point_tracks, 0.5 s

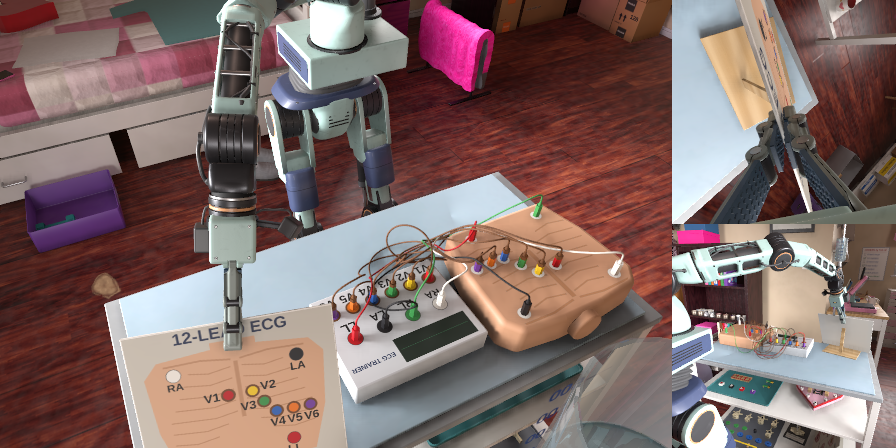R -148 160 760, -4 97 23, 18 24 -95, 2. Base. Camera 860, 0 -72 -69
0: (231.9, 254.5, 0.732)
1: (232.0, 330.9, 0.770)
2: (231.9, 337.7, 0.749)
base: (0.000, 0.000, 0.000)

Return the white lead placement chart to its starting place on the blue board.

0: (242.1, 237.0, 0.717)
1: (232.8, 314.1, 0.757)
2: (229.5, 320.2, 0.737)
